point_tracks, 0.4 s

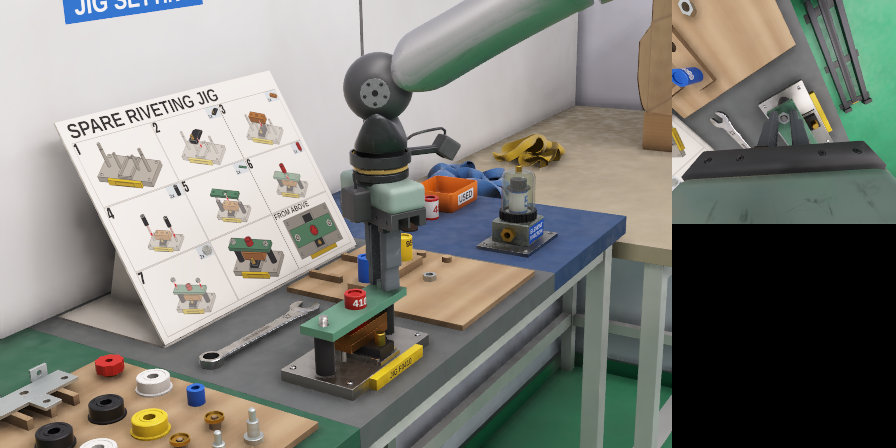R 56 61 1152, 4 95 30, 50 24 -83, 16. Camera 495, -4 -95 -30
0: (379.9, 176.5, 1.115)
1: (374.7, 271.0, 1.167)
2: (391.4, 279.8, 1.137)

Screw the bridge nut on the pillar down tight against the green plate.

0: (379.9, 174.9, 1.114)
1: (372.4, 268.3, 1.170)
2: (393.8, 279.5, 1.132)
